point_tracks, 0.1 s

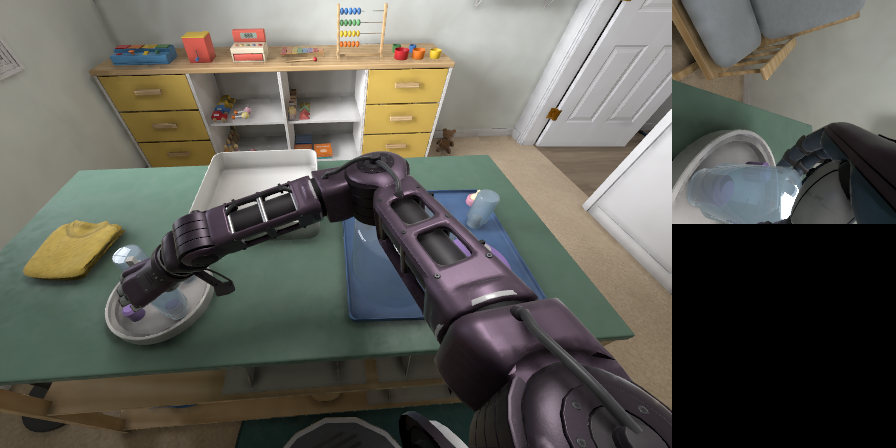R -324 123 491, -38 25 89, -75 48 -46, 44, tips 12 11 104, 18 68 105, 3 67 106, -10 65 102, -23 63 92. Base. Head -24 47. Camera 547, 0 -68 -73
0: (141.6, 287.6, 0.384)
1: (176.4, 279.7, 0.506)
2: (140.0, 300.4, 0.476)
3: (0.012, 0.011, 0.104)
4: (0.018, 0.068, 0.105)
5: (0.003, 0.067, 0.106)
6: (-0.010, 0.065, 0.102)
7: (-0.023, 0.063, 0.092)
base: (0.000, 0.000, 0.000)
head: (-0.413, 0.822)

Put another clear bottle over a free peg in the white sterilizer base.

0: (141.6, 287.5, 0.384)
1: (176.4, 279.7, 0.506)
2: (140.2, 300.3, 0.477)
3: (0.013, 0.010, 0.104)
4: (0.018, 0.069, 0.106)
5: (0.003, 0.068, 0.106)
7: (-0.023, 0.064, 0.092)
